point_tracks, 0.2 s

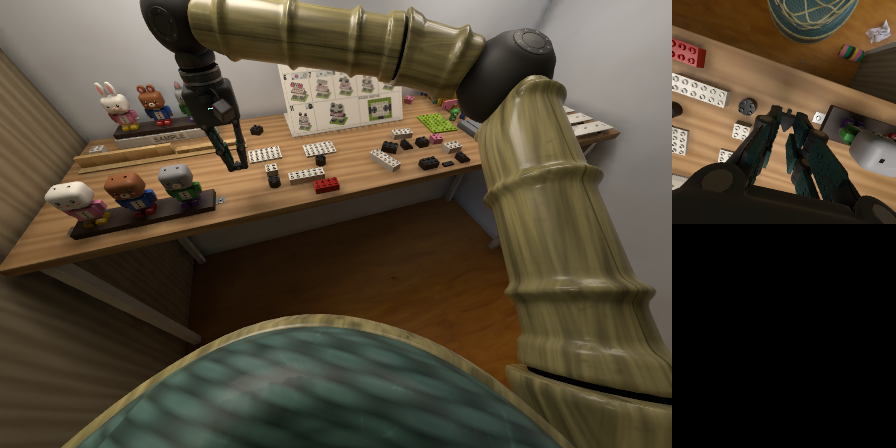R -226 -149 504, 2 65 76, -94 27 -20, 17. Base. Head 15 50. Camera 1157, 0 -64 -76
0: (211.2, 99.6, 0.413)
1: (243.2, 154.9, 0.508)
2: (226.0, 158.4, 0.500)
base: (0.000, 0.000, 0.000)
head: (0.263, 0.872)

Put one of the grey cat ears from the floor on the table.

0: (215.1, 118.5, 0.460)
1: (241.5, 166.0, 0.555)
2: (229.9, 168.2, 0.550)
